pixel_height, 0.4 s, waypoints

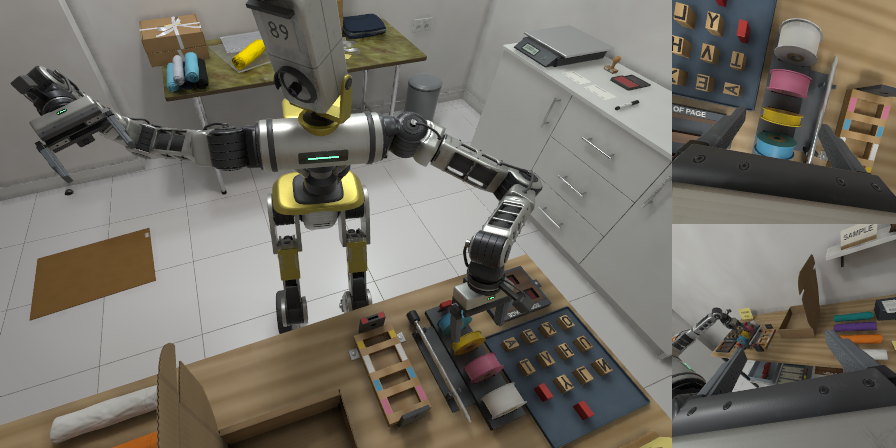R -435 426 531, 67 29 -68, -74 13 -66, 110. L 318 732 346, 11 95 -30, -94 0 -35, 101. Base. Camera 854, 1 75 66, 100 -1 0

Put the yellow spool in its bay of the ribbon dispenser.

R097157428 L474331102500500501500 B500500500
